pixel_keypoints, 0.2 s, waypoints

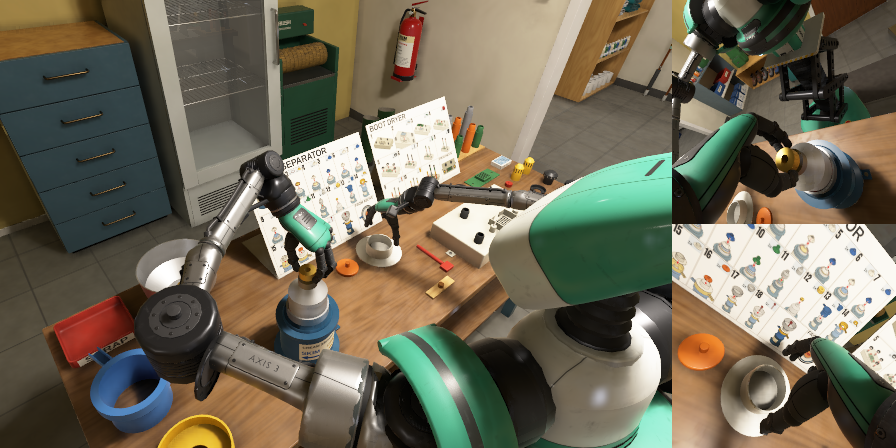R 135 23 1195, -6 77 63, -66 -51 56, 96, tips 15 -9 124, 24 102 125, 7 102 125, -10 41 66, -22 39 59. L -56 93 812, -6 77 64, -90 -32 30, 32, tips 14 -22 124, 24 -69 126, 7 -69 126, -10 -43 56, -22 -42 51. Camera 1586, 6 -77 -64

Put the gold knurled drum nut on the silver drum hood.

R550461500558525502532496498t500500500i500500500m500500499r500500500l501500499 L471499498455568486486568510t501505500i500493500m500492500r500501503l500500502
